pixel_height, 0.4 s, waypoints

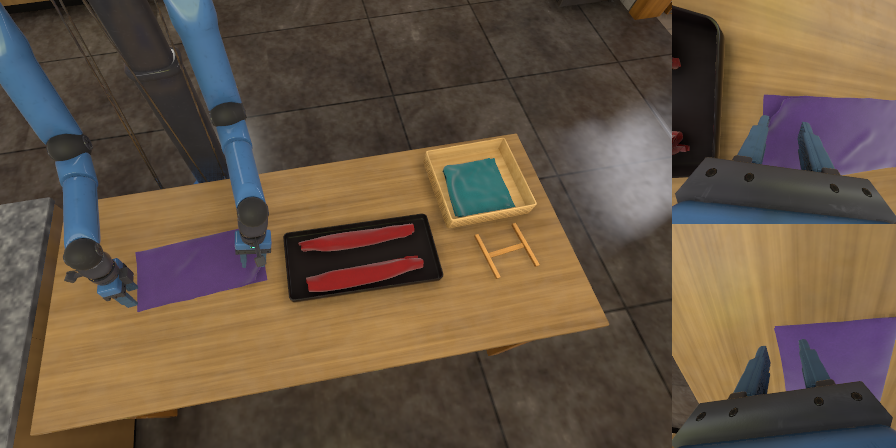R -598 1048 297, 5 99 -16, -28 17 95, 42. L -262 1049 396, -18 96 -22, -97 -21 -12, 42. Base. Camera 1121, -2 90 44, 100 2 0

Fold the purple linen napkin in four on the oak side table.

R130294077499500500500 L252260076500499499500 B500500500
